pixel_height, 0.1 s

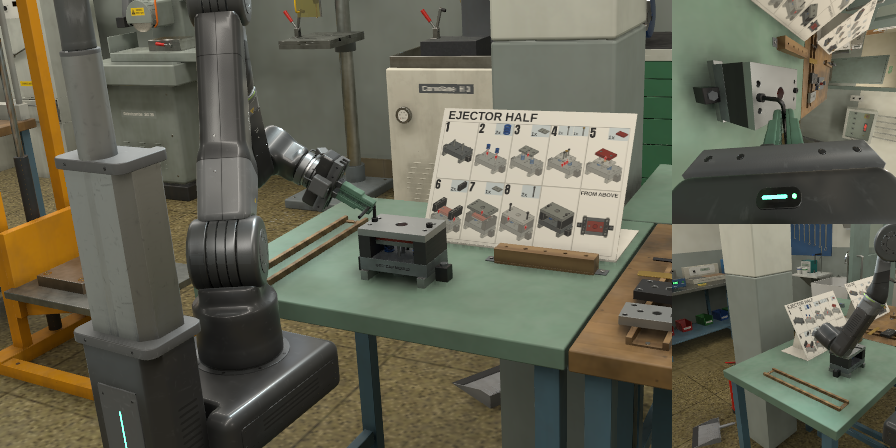R 20 504 1623, 81 50 -29, 47 -87 -17, 6. Base. Camera 652, -3 31 95, 100 8 0

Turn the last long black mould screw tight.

R366205147500505500494 B500500500
